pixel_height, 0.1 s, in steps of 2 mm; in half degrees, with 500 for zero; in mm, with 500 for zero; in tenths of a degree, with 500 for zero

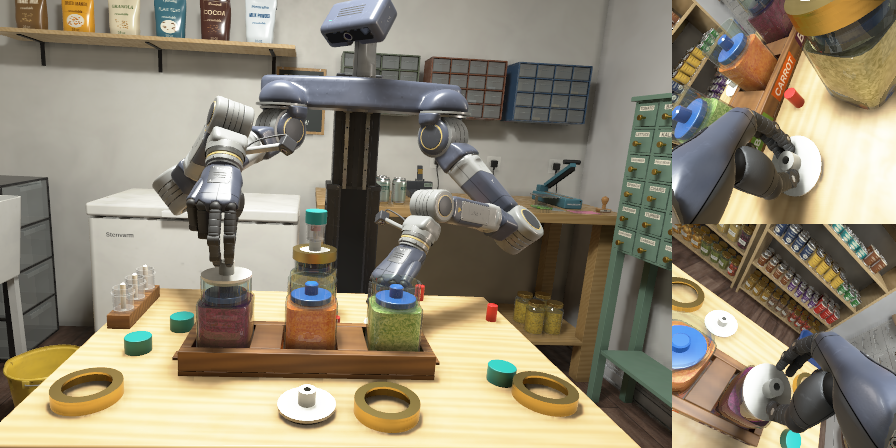R -162 192 691, 0 100 -1, 5 -1 -100, 40, tips 14 20 124, 24 74 125, 6 74 125, -10 41 59, -22 40 54. L 112 340 833, 0 100 0, 67 0 74, 19, tips 15 -29 125, 24 -63 126, 7 -63 125, -10 -40 66, -21 -39 60. Base. Camera 1187, 1 19 98, 100 -5 0

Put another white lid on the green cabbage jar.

R236238510500500500502t500499500i500501500m501502500r500499504l500500501 L384314424500500500497t500497499i500502499m500504500r500500500l500500500 B500500500
